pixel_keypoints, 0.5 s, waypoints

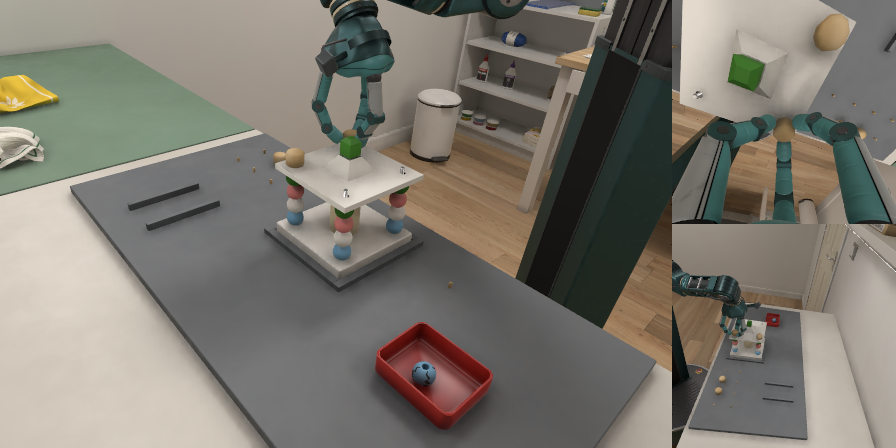R 23 -134 692, -5 83 55, -55 -49 68, 24, tips 0 -20 153, 17 10 153, -19 11 153. Base. Camera 429, 5 -83 -56

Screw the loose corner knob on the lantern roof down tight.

R521238501512367509517358495t500511495i489493493m514492493 B500500500
